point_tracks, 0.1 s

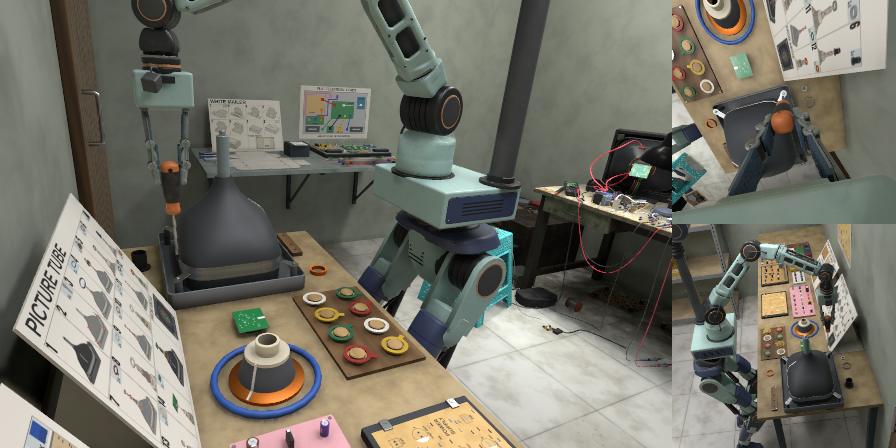R -314 -96 806, -6 94 34, -91 9 -41, 31. Base. Camera 480, 6 -94 -34
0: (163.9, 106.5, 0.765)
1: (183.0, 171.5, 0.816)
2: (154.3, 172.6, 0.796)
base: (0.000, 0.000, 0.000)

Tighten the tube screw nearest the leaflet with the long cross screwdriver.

0: (163.9, 106.6, 0.765)
1: (180.6, 171.6, 0.814)
2: (157.0, 172.6, 0.797)
